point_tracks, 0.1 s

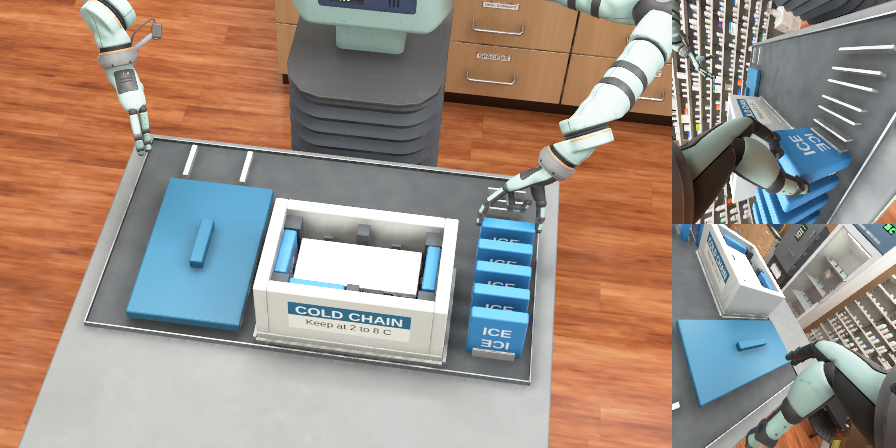R -340 -167 1943, 0 64 76, 29 73 -62, 81, tips 13 -16 101, 17 93 103, 3 95 103. L 318 1 1927, -1 94 33, 97 9 -23, 46, tips 13 -11 106, 16 -29 61, 3 -109 99. Base. Camera 1579, 0 -65 -76
0: (129.7, 75.3, 1.851)
1: (134.0, 107.4, 1.974)
2: (144.4, 146.8, 1.912)
3: (0.013, -0.016, 0.101)
4: (0.017, 0.093, 0.103)
5: (0.003, 0.095, 0.103)
10: (524.5, 156.5, 1.887)
11: (539.1, 225.4, 1.919)
12: (500.4, 221.9, 1.934)
13: (0.013, -0.011, 0.106)
14: (0.016, -0.029, 0.061)
15: (0.003, -0.109, 0.099)
base: (0.000, 0.000, 0.000)

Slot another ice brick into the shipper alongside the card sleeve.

0: (129.6, 75.2, 1.851)
1: (133.9, 107.4, 1.974)
2: (144.3, 146.8, 1.912)
4: (0.017, 0.094, 0.101)
5: (0.004, 0.095, 0.103)
10: (525.0, 154.1, 1.883)
11: (535.0, 222.9, 1.917)
12: (504.9, 220.0, 1.928)
13: (0.015, -0.030, 0.103)
15: (0.003, -0.096, 0.105)
